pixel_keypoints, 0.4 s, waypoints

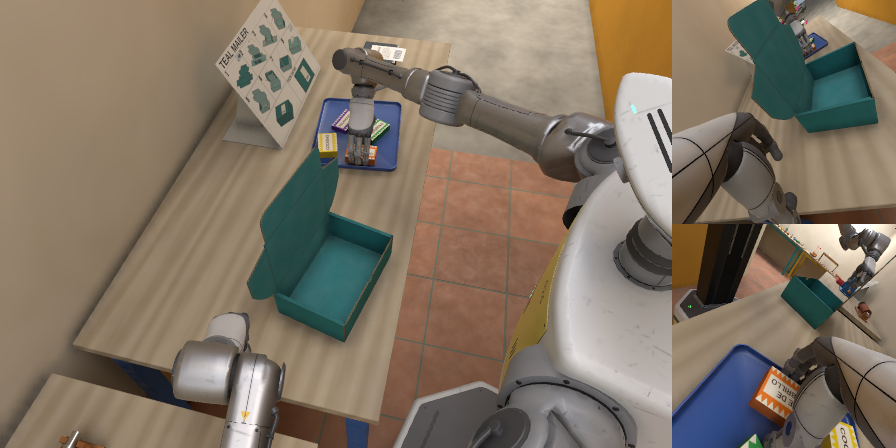R 82 -211 1353, 3 62 78, -18 77 -61, 73, tips 11 7 134, 25 96 135, 6 96 135, -11 97 131. L -164 238 863, 3 62 78, 11 78 -62, 28, tips 15 -20 122, 16 -82 124, 7 -47 80, -11 -44 71. Base. Camera 957, -3 -62 -78

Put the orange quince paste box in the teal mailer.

R528340498530376496526405501t501505500i500494500m500495500r500495500 L396649500409715498409673502t500501500i500500500m500500500r500500499 B500500500
